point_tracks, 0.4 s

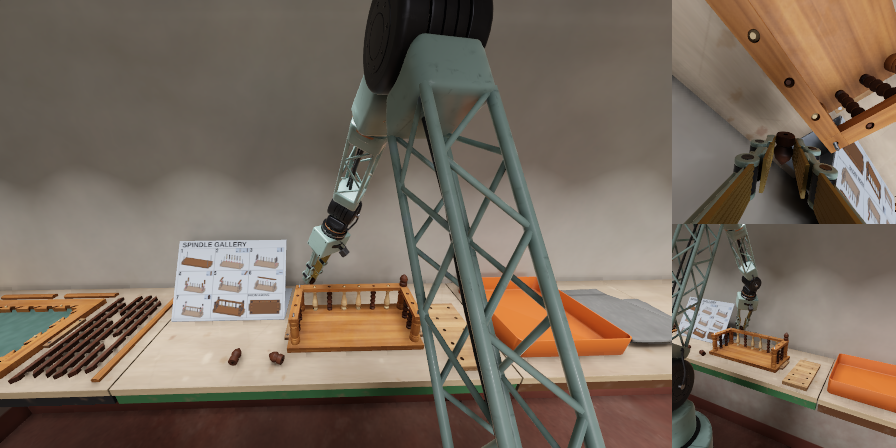R -99 206 894, -37 76 53, -67 17 -72, 28. Base. Head -21 20. Camera 1482, 0 -94 -34
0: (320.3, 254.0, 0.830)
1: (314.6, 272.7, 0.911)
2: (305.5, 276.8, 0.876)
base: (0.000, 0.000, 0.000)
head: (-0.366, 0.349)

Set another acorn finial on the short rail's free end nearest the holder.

0: (339.8, 251.8, 0.790)
1: (324.2, 268.7, 0.864)
2: (321.0, 270.8, 0.847)
